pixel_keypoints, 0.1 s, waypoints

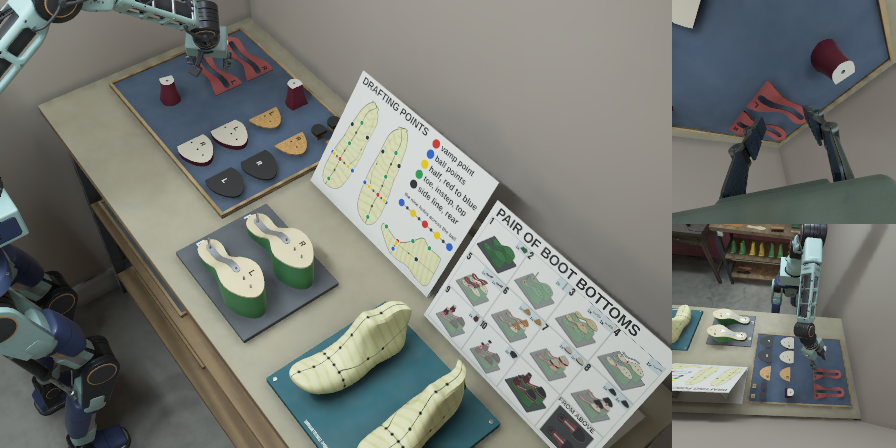R -323 -413 1908, -12 12 99, -99 -5 -12, 67. Base. Camera 1323, 1 -64 -77

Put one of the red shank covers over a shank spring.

R372229508389254508356253506
